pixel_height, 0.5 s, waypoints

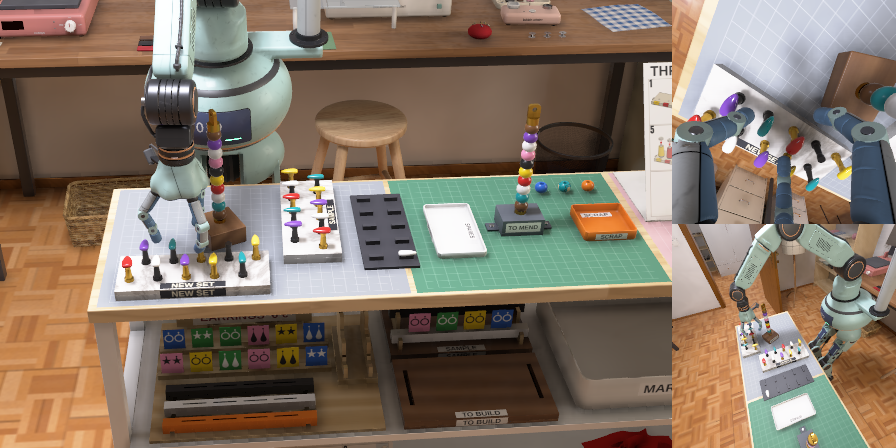R -255 894 1360, 0 100 1, 98 0 18, 76, tips 0 -46 146, 39 23 147, -40 23 147. Base. Camera 965, 1 54 84, 100 -1 0

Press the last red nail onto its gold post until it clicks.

R184235062500500500499t500500500i500500500m500500500 B500500500
